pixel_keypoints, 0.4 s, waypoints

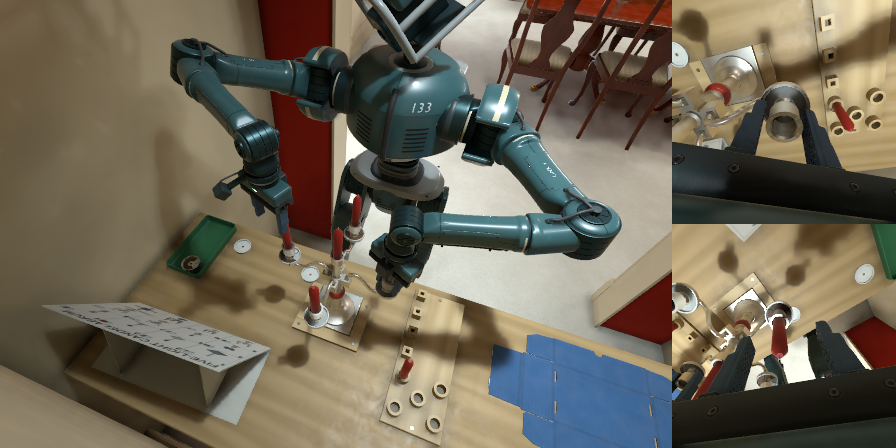R -142 -11 789, -2 64 77, -74 -53 42, 66. L 121 136 833, -5 64 77, 67 59 -45, 38. Base. Camera 961, 1 -64 -77

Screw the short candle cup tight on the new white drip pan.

R427431500448507500422476500 L560542501559591511543581491 B500500500
